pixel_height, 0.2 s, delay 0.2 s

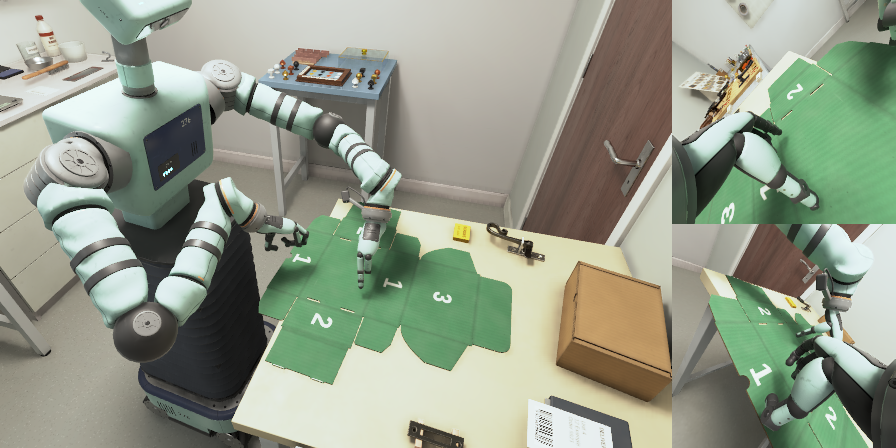R -104 626 672, 11 99 6, 99 -12 8, 29, tips 13 10 93, 13 67 93, 5 37 62. L 70 643 625, -1 100 0, 19 0 98, 61, tips 13 11 103, 13 -89 104, 5 -37 63. Base. Camera 677, 1 63 77, 100 -1 0

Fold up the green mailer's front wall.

R288255026502500500499t500500497i500501499m500500501 L363275010500500500501t500500500i500500500m500500500 B500500500
